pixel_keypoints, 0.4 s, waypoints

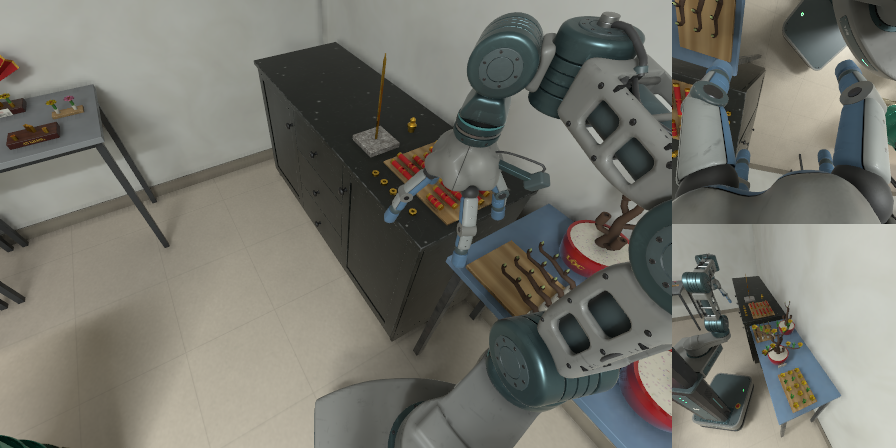R 187 -18 560, 0 64 77, -100 2 -2, 160, tips 0 -93 158, 93 0 158, 0 93 158, -93 0 158. Base. Head -2 50. Camera 781, 0 -64 -77

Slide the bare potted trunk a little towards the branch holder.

R628400500 B550494357
